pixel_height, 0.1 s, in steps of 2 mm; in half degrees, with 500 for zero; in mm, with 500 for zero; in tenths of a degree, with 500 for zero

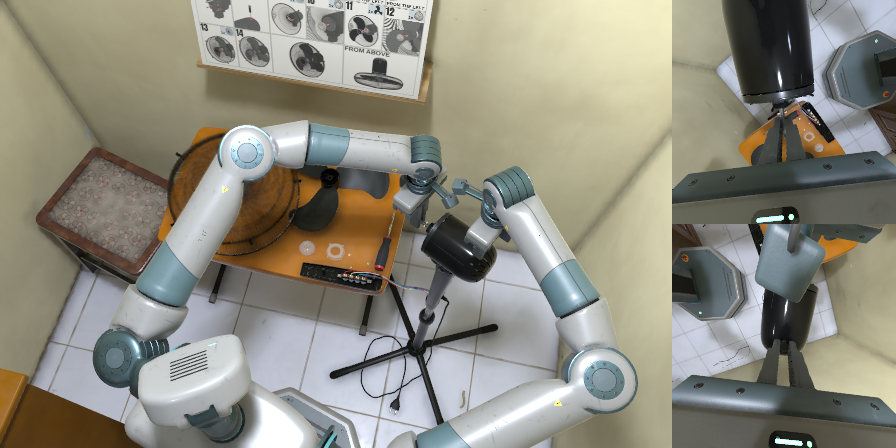R 274 1202 520, 1 100 1, 66 -1 75, 15. L 152 1280 630, 5 100 -3, -67 1 -75, 7. Base. Camera 2259, -3 90 44, 100 3 0

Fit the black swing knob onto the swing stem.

R481246533500500500485 L416219489500500500493 B500500500
